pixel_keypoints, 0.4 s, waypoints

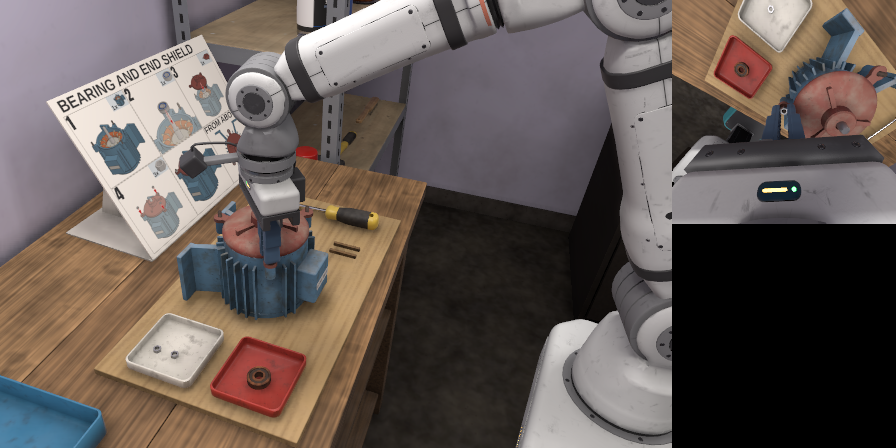R -89 35 717, -5 82 57, -39 -54 74, 9. Camera 602, 5 -82 -57

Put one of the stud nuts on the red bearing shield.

R431424502428545507437533497
